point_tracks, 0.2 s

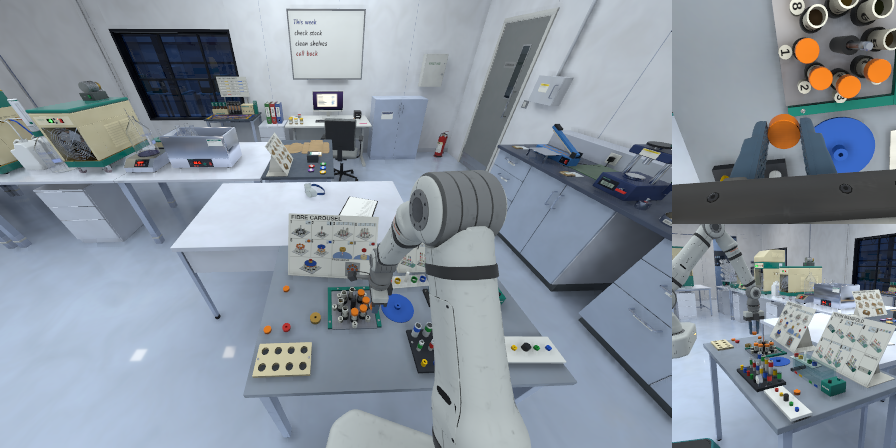R 134 286 787, -2 80 60, 1 -60 80, 28. Base. Camera 857, 0 -80 -60
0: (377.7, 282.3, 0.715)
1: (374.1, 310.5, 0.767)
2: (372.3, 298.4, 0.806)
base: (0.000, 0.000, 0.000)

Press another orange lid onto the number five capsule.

0: (371.7, 268.0, 0.744)
1: (366.7, 294.7, 0.801)
2: (365.6, 286.4, 0.830)
